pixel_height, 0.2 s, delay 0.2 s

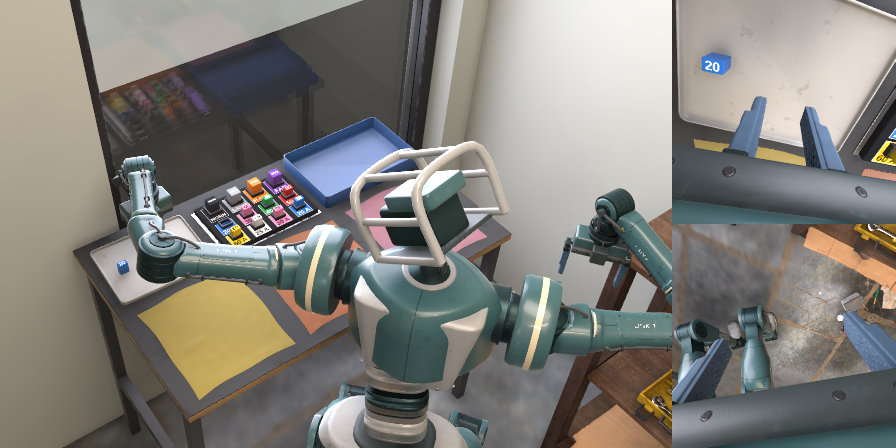R 606 1340 1222, 0 100 0, 95 1 -31, 110. L -396 1406 1374, 1 100 1, 78 -1 62, 35. Base. Camera 1493, 2 70 71, 100 -3 0

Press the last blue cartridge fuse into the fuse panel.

L121246081500499500500 B500500500
